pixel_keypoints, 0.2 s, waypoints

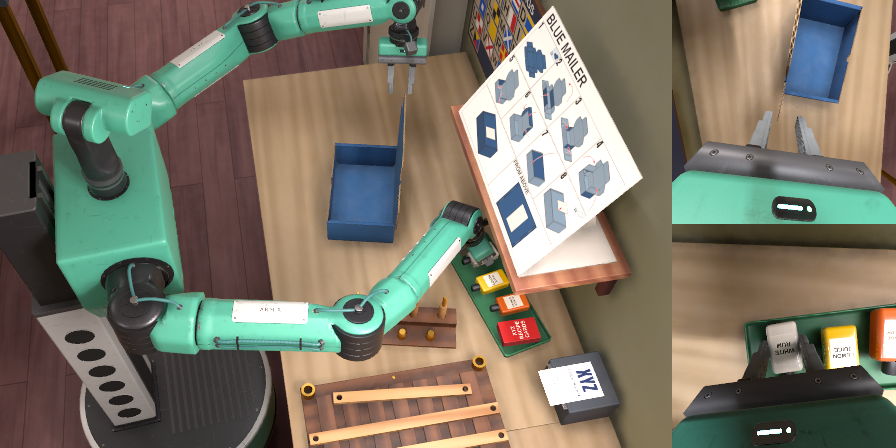R 350 68 1757, 39 37 84, 41 75 -52, 43. L 155 -328 1775, 0 79 61, -100 -4 6, 35. Base. Camera 2373, -1 -57 -82

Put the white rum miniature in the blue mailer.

R633514500638528499650554501 L566226500 B500500500
